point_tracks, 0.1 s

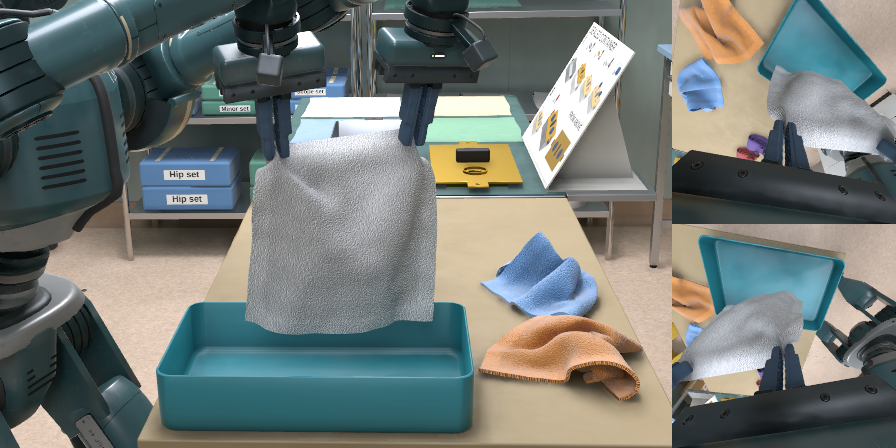R -67 -86 1139, 3 83 56, -95 20 -24, 5. L 89 -105 1187, -14 85 51, -94 4 -33, 5. Base. Camera 576, -3 -95 -32
0: (267.1, 45.1, 1.072)
1: (285.4, 143.2, 1.142)
2: (263.6, 147.2, 1.136)
10: (431.1, 34.6, 1.125)
11: (401.7, 132.5, 1.183)
12: (421.6, 132.1, 1.191)
base: (0.000, 0.000, 0.000)

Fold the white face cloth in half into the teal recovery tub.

0: (265.5, 44.3, 1.076)
1: (284.4, 142.4, 1.146)
2: (261.1, 146.5, 1.140)
10: (429.8, 34.6, 1.125)
11: (400.1, 132.3, 1.183)
12: (421.8, 132.1, 1.192)
